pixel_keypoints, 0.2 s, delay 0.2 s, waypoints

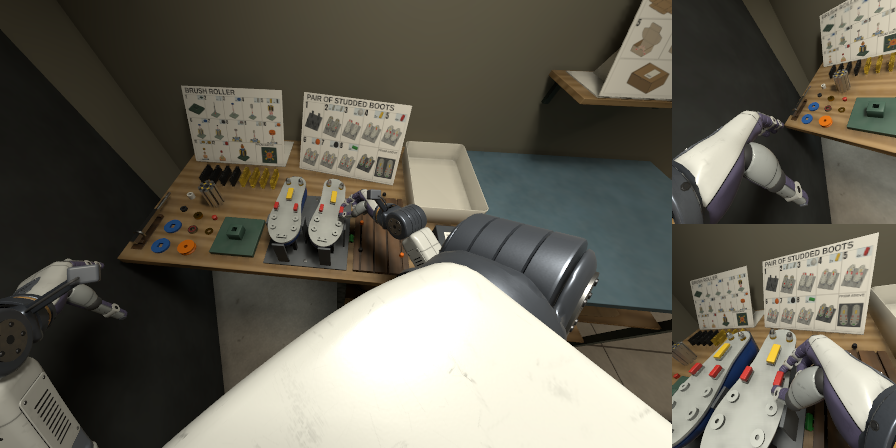R 24 -45 696, -75 27 60, 15 -81 56, 11, tips 15 28 124, 15 63 126, 6 45 62, -10 43 56, -22 41 51. L -437 125 425, -5 41 91, 69 67 -27, 96, tips 15 12 123, 21 -106 124, 4 -106 125, -13 -107 122, -28 -104 102. Base. Head -40 54. Camera 672, 0 -58 -81

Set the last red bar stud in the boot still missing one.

R540459506506483509507475500t501515496i502485495m500500500r500500500l501499501 L196578501284632499259564501 B500500500 E504500
